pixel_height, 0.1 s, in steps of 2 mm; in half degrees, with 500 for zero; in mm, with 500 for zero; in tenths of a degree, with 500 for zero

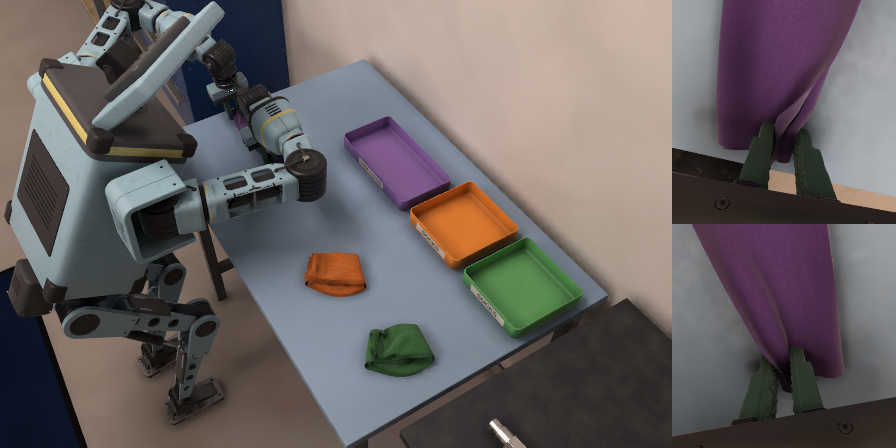R -228 1332 1398, 7 100 4, 88 -9 47, 13. L -344 1333 1592, 7 100 4, -87 8 -48, 19. Base. Camera 2167, -2 76 65, 100 3 0

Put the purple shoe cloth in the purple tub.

R270157416500500500493 L236112416500500500490 B500500500
